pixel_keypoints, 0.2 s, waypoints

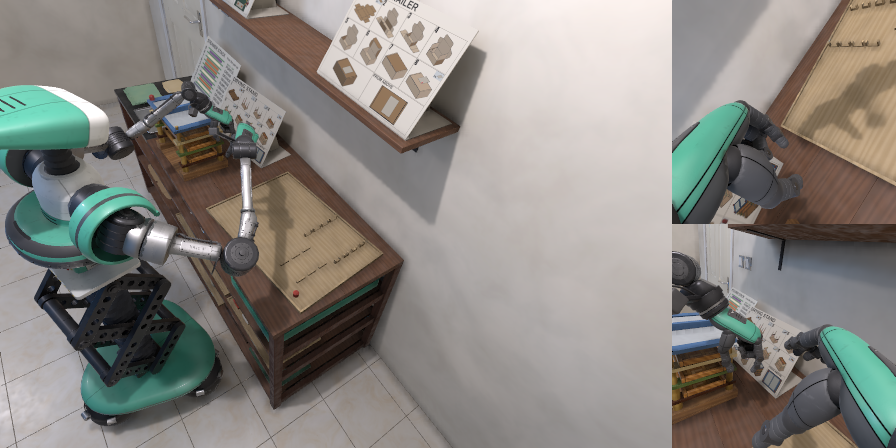R -358 -294 1323, -52 14 84, 29 -90 33, 96, tips 15 -12 123, 21 106 124, 4 106 125, -13 107 122, -28 104 102. L -444 -342 1499, -11 67 73, -98 5 -19, 21, tips 15 -22 124, 15 -72 126, 6 -43 74, -10 -40 66, -21 -39 59. Base. Camera 1191, 12 -68 -72

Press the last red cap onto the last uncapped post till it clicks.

R409357500t500500500i500500500m500500500r500500500l500500500 L389352501385390500399391500t500499500i499500500m500499500r500500500l500501500 B500500500
